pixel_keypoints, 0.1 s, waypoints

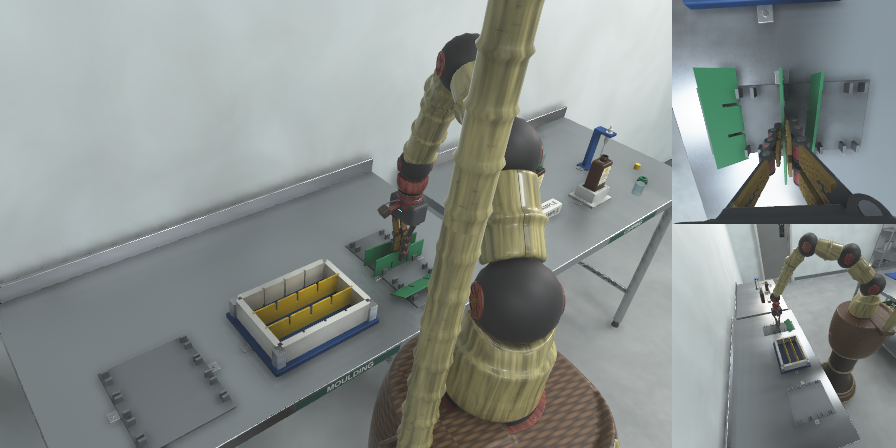R 175 78 1607, -6 81 59, -60 -50 62, 3. Base. Camera 1052, 6 -80 -59

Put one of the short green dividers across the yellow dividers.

R571471487567528488563524485 B500500500
